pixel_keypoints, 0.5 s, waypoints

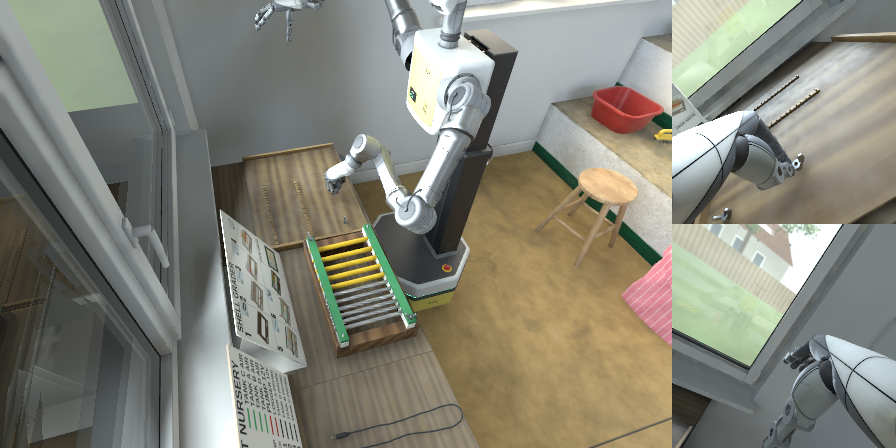R -234 -720 1511, -42 71 57, -90 -22 -39, 104, tips 9 -10 133, 25 112 135, 7 113 135, -11 113 131. L -3 -130 1580, 0 68 73, 96 -19 18, 0, tips 18 -45 134, 18 -58 135, 7 -48 69, -11 -45 61. Base. Camera 1101, 0 -69 -73

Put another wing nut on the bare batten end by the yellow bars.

R448165500t500500500i500500500m500500500r500500500 L500389448503427451498428451t505462477i509539475m500500499r500499499 B500500500
